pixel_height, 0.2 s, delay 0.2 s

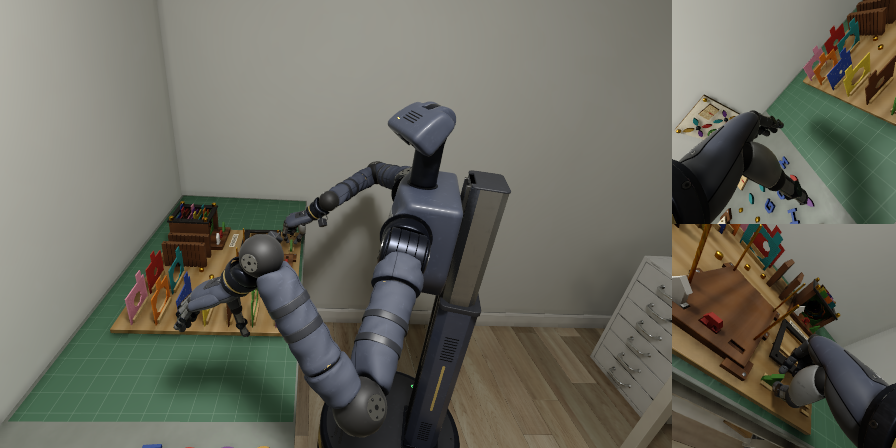R -115 725 1223, -15 98 15, -99 -14 -7, 5, tips 15 32 124, 15 61 125, 6 44 74, -10 40 66, -21 39 59. L -197 538 562, 0 100 0, 97 0 -23, 96, tips 15 12 123, 21 -106 124, 4 -106 125, -13 -107 122, -28 -104 102. Base. Camera 784, 3 46 89, 100 -7 0

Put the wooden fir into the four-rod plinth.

R291241054500500500495t499505500i501495500m499500500r500500501l500499500 L216324246 B500500500
